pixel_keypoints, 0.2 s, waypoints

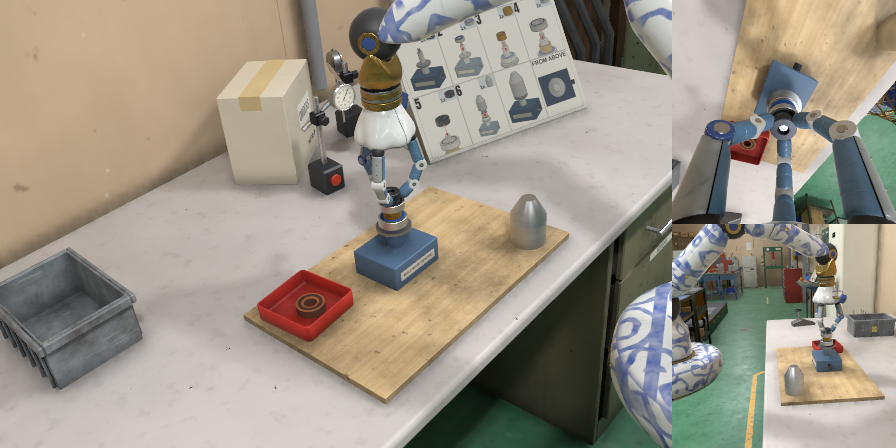R 85 -51 1152, 12 84 53, 64 35 -69, 25, tips 0 -21 146, 18 10 146, -16 10 145. Base. Camera 736, -12 -84 -53

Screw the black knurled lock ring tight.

R546346500551444497556457503t500509496i487495494m509493496 B500500500
